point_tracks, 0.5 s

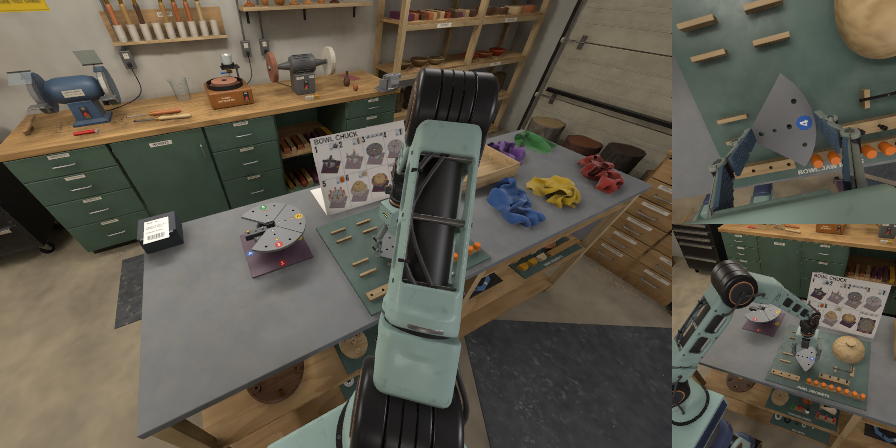R 178 71 873, -1 73 68, 88 -33 35, 98. Base. Camera 716, 0 -73 -68
0: (396.0, 217.3, 0.791)
1: (375.0, 251.4, 0.852)
2: (404.3, 238.5, 0.893)
base: (0.000, 0.000, 0.000)

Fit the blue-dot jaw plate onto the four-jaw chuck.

0: (359.3, 202.4, 0.762)
1: (352.2, 244.2, 0.807)
2: (361.4, 221.3, 0.880)
